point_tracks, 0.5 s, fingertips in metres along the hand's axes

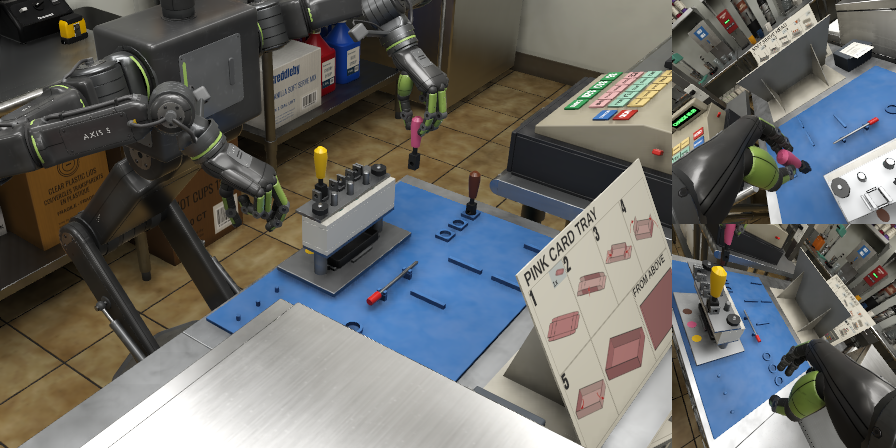R -129 -7 1270, 0 83 55, 100 3 -5, 37, tips 15 21 124, 24 73 125, 6 73 126, -10 40 66, -22 39 59. L 149 -181 1485, -5 89 46, -79 -32 53, 16, tips 15 -31 124, 24 -61 126, 6 -61 125, -10 -42 56, -22 -42 51. Base. Camera 908, 0 -84 -55
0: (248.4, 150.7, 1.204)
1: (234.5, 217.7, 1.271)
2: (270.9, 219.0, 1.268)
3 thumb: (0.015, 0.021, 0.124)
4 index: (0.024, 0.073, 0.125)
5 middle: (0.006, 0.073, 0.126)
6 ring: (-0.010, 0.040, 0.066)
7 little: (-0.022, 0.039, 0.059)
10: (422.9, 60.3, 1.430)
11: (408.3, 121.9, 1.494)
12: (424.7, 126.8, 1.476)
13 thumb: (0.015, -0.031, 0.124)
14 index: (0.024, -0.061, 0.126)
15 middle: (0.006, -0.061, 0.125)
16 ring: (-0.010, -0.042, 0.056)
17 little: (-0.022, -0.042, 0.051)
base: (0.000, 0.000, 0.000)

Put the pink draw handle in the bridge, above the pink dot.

0: (248.3, 150.8, 1.203)
1: (234.5, 217.8, 1.271)
2: (270.7, 219.1, 1.268)
3 thumb: (0.015, 0.020, 0.124)
5 middle: (0.006, 0.074, 0.126)
7 little: (-0.021, 0.039, 0.059)
10: (365.7, 49.8, 1.391)
11: (354.5, 115.8, 1.445)
12: (363.7, 118.5, 1.434)
13 thumb: (0.016, -0.044, 0.121)
14 index: (0.023, -0.054, 0.124)
15 middle: (0.006, -0.055, 0.122)
16 ring: (-0.010, -0.043, 0.056)
17 little: (-0.021, -0.041, 0.051)
